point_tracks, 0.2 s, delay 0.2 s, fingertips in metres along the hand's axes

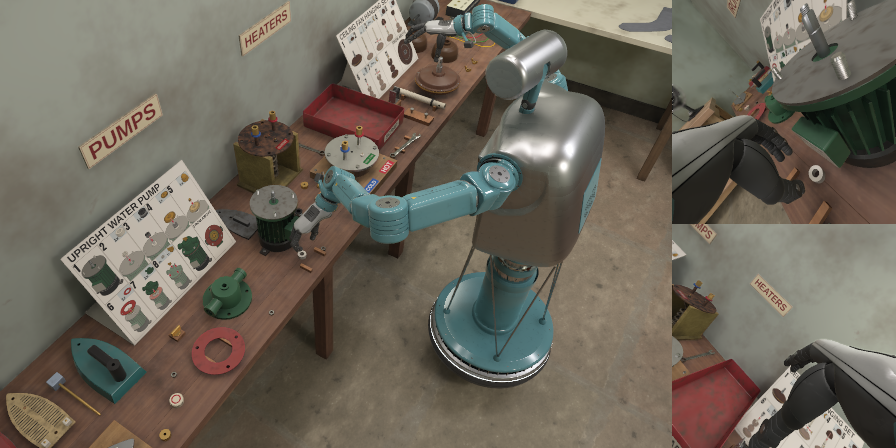R 288 -585 1893, -40 50 77, -85 -51 -10, 96, tips 15 -12 123, 21 106 124, 4 106 125. L -90 51 1666, -6 66 75, 74 -48 48, 38, tips 15 -20 124, 24 -73 126, 7 -74 125. Base. Camera 1347, 0 -67 -74
0: (440.3, 20.6, 1.801)
1: (435.4, 57.9, 1.899)
2: (406.5, 39.0, 1.887)
3 thumb: (0.015, -0.012, 0.123)
4 index: (0.021, 0.106, 0.124)
5 middle: (0.004, 0.106, 0.125)
10: (305.3, 212.8, 1.576)
11: (312.0, 235.4, 1.680)
12: (297.0, 245.1, 1.652)
13 thumb: (0.015, -0.020, 0.124)
14 index: (0.024, -0.073, 0.126)
15 middle: (0.007, -0.074, 0.125)
base: (0.000, 0.000, 0.000)

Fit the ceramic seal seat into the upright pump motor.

0: (440.4, 20.6, 1.802)
1: (435.5, 57.9, 1.900)
2: (406.6, 39.0, 1.888)
10: (303.8, 219.8, 1.591)
11: (310.6, 240.6, 1.696)
12: (296.4, 250.2, 1.671)
13 thumb: (0.015, -0.022, 0.124)
14 index: (0.024, -0.072, 0.125)
15 middle: (0.006, -0.072, 0.125)
